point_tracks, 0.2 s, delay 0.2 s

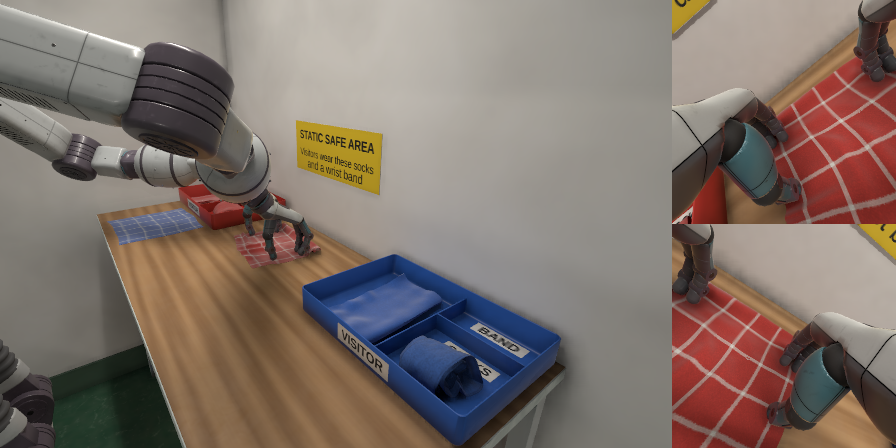R -144 78 1063, 0 93 36, 84 -19 51, 60, tips 21 18 153, 30 98 155, 6 98 154. L -241 15 1222, -1 93 36, -89 16 -43, 60, tips 21 -18 153, 30 -98 155, 6 -98 155. Base. Camera 477, 1 -93 -36
0: (283.5, 210.8, 1.020)
1: (272.8, 252.9, 1.043)
2: (297.6, 246.6, 1.084)
3: (0.021, 0.018, 0.153)
4: (0.030, 0.098, 0.155)
5: (0.006, 0.098, 0.154)
10: (260.8, 193.0, 1.179)
11: (251.3, 229.5, 1.205)
12: (274.6, 225.6, 1.240)
13: (0.021, -0.018, 0.153)
14: (0.030, -0.098, 0.155)
15: (0.006, -0.098, 0.155)
base: (0.000, 0.000, 0.000)

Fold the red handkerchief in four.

0: (283.5, 212.2, 1.022)
1: (272.7, 254.2, 1.045)
2: (297.8, 247.8, 1.085)
3: (0.021, 0.017, 0.153)
4: (0.030, 0.097, 0.154)
10: (261.1, 194.7, 1.181)
11: (251.7, 231.1, 1.208)
12: (274.9, 227.1, 1.242)
